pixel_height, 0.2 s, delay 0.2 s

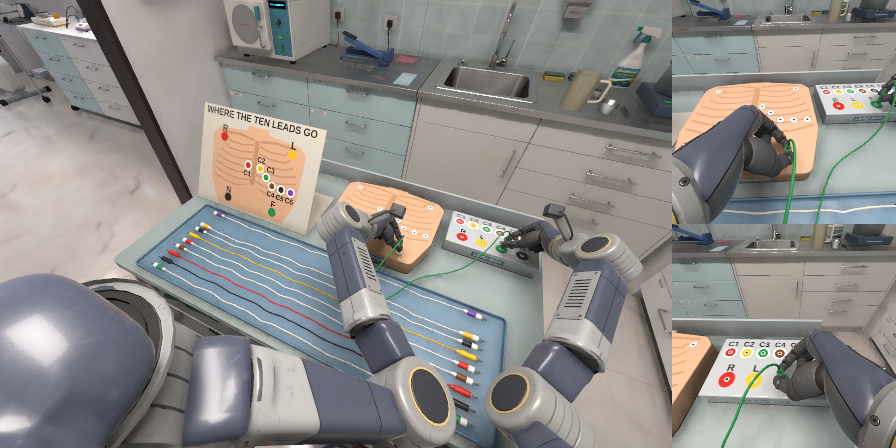R 437 543 475, -45 80 40, 66 -1 75, 0, tips 15 36 124, 16 57 125, 7 45 64, -10 42 57, -22 41 52. L 157 539 465, 57 82 -9, -19 2 -98, 0, tips 15 -37 124, 16 -58 125, 7 -45 63, -10 -43 56, -22 -42 51. Base. Camera 618, 0 71 70, 100 0 0

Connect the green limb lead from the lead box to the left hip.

R505244061500500500500t502527489i505474488m500501498r500500499l501500499 L397246065500500500500t503472488i505526487m500500501r500500500l500500500 B500500500
